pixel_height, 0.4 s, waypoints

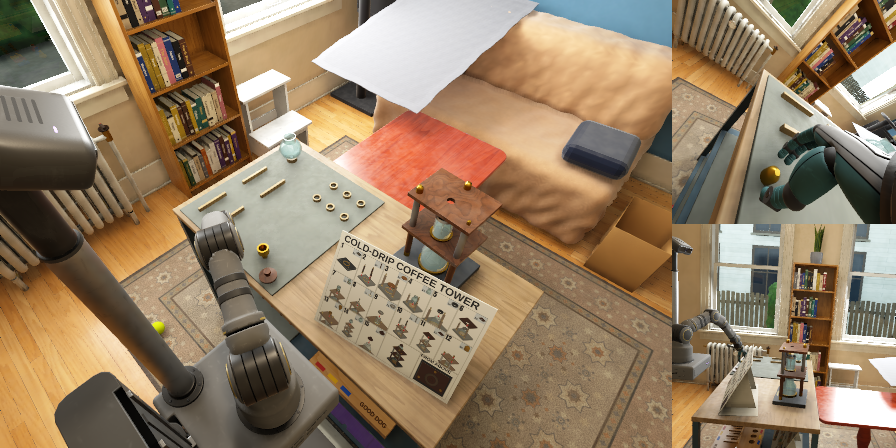R -383 1030 837, 0 100 0, -32 0 95, 40, tips 12 13 104, 18 66 105, 4 66 105. Base. Camera 1063, -1 75 66, 100 1 0

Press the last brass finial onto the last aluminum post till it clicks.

R226239023500500500501t500500500i500499500m500500500 B500500500
